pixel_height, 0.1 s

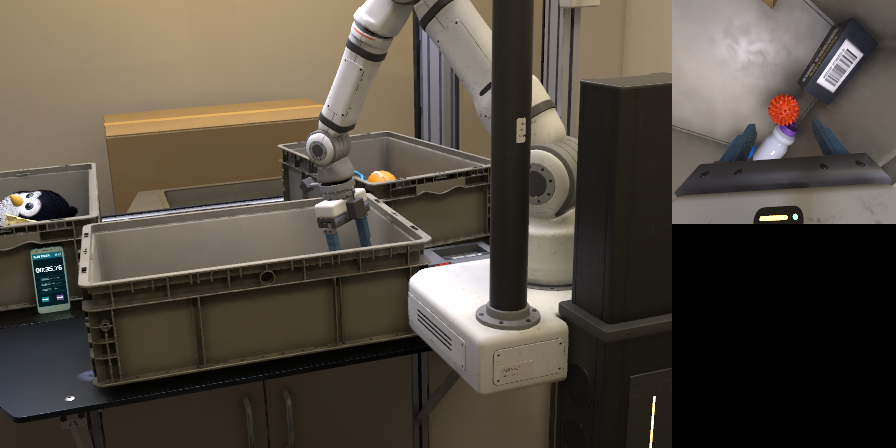R 11 506 1505, 17 98 -3, 62 -9 78, 80. Base. Camera 626, -1 28 96, 100 5 0

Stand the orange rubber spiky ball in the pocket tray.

R352255115 B500500500
